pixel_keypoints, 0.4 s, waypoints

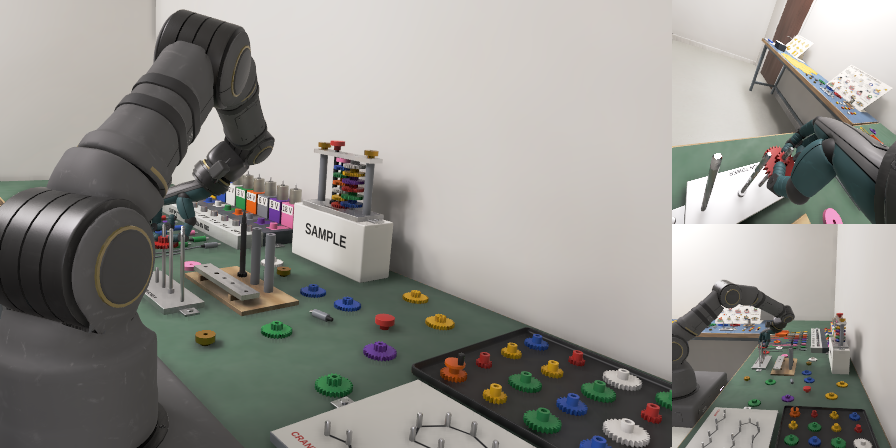R -278 31 923, -18 98 -6, -97 -16 18, 6, tips 14 26 89, 15 52 93, 5 37 57. Base. Camera 333, 7 -97 -22

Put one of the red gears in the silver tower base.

R335473517334582519321581510t501502500i501496498m500500500 B500500500
